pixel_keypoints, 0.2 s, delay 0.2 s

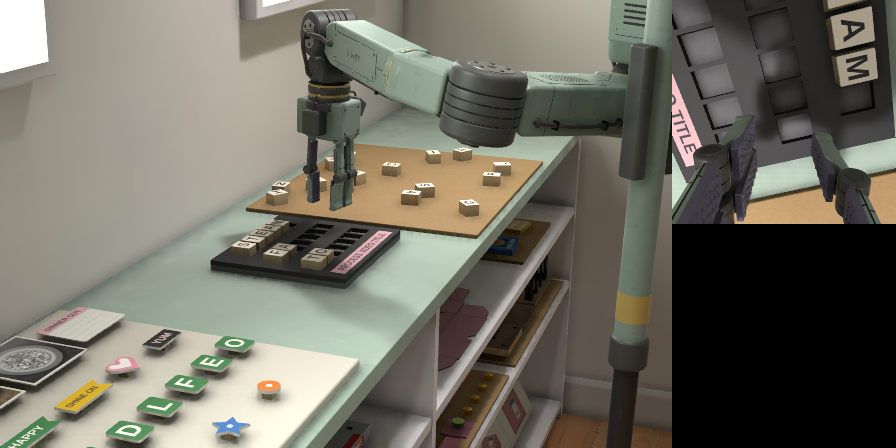R -13 -47 1720, -2 95 31, -81 -19 55, 39. Base. Camera 547, 0 -95 -30

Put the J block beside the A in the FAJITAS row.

R496316566506428564482417567 B500500500
